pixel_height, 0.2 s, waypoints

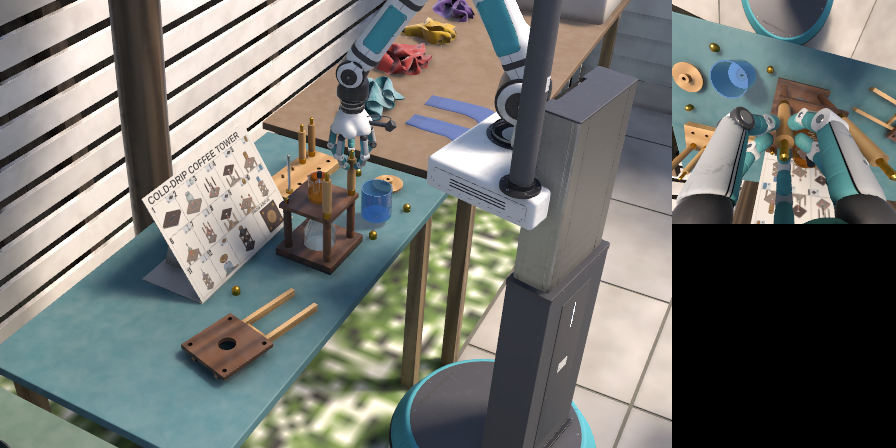R 44 1175 1880, 0 100 0, -95 0 -33, 27, tips 0 -22 146, 20 -7 146, 13 18 146, -12 17 146, -20 -7 146. Base. Camera 1438, 0 59 81, 100 0 0

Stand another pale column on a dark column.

R351160263499499500503t500499501i501500501m500501501r499501501l499500501 B500500500
